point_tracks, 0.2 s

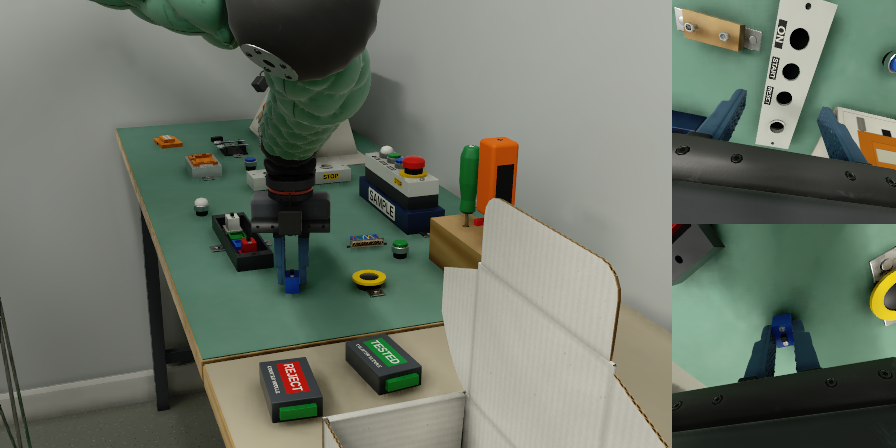R -64 74 1189, 0 94 33, 100 0 1, 19. L -78 -164 1672, 0 94 35, -34 -33 88, 80. Base. Camera 498, 0 -94 -34
0: (289.9, 195.3, 1.149)
1: (277.7, 273.7, 1.189)
2: (304.7, 273.7, 1.190)
10: (296.3, 84.9, 1.631)
11: (289.9, 137.5, 1.716)
12: (304.5, 149.1, 1.628)
base: (0.000, 0.000, 0.000)

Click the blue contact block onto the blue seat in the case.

0: (290.1, 195.2, 1.149)
1: (284.4, 273.5, 1.189)
2: (298.1, 273.5, 1.190)
10: (296.3, 84.9, 1.631)
11: (289.9, 137.5, 1.717)
12: (304.5, 149.1, 1.628)
